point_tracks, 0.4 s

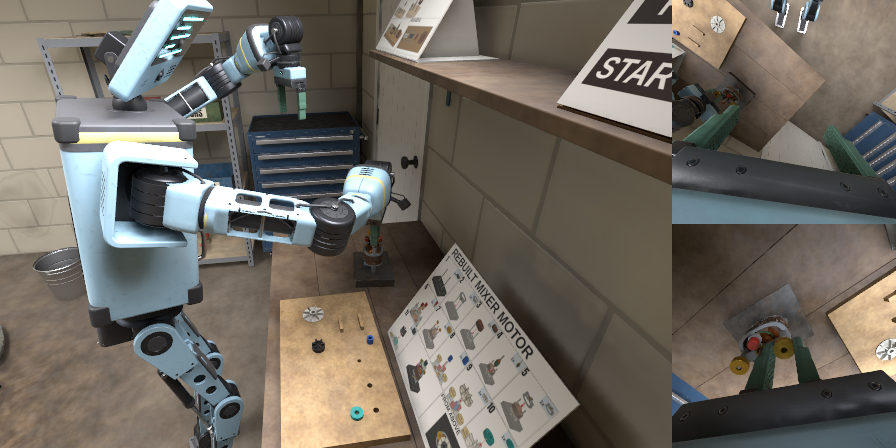R 117 44 1118, 2 88 48, -26 47 -84, 24. L -127 -327 1082, 2 88 48, -54 -39 74, 110. Base. Camera 1547, -2 -88 -48
0: (375.3, 201.5, 1.060)
1: (375.3, 234.0, 1.137)
2: (372.7, 241.5, 1.099)
10: (287.8, 65.8, 1.025)
11: (281.5, 106.8, 1.131)
12: (301.8, 114.4, 1.034)
base: (0.000, 0.000, 0.000)

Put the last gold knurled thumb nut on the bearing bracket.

0: (374.9, 204.6, 1.064)
1: (374.7, 237.8, 1.136)
2: (372.8, 243.2, 1.109)
10: (287.8, 65.8, 1.025)
11: (281.4, 106.8, 1.131)
12: (301.7, 114.4, 1.034)
